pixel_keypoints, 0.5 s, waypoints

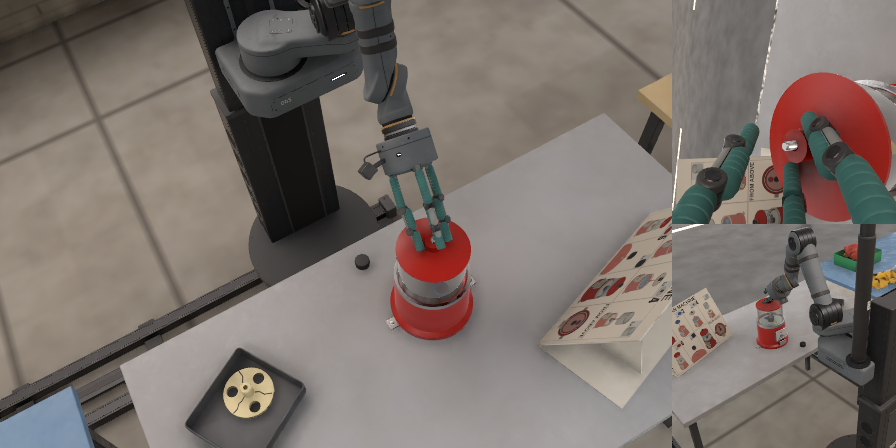R 180 28 1210, 31 95 9, -87 25 42, 48. Base. Camera 1305, -11 -54 -83

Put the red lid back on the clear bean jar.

R574411475614499474575514478 B500500500
